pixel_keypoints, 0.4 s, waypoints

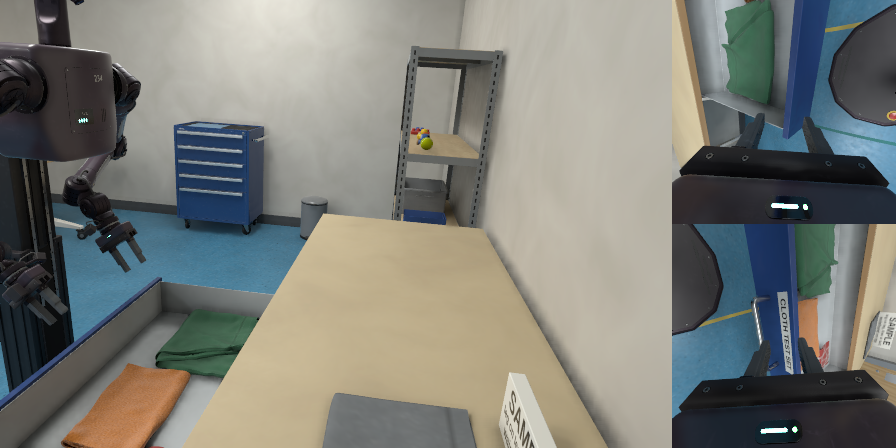R -704 227 1160, 65 74 15, 75 -60 -29, 39. L -623 122 1421, 51 85 13, -85 46 26, 55. Base. Camera 1417, 6 -95 -29

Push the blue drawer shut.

R181632518214689512224668511 L277508500 B500500500
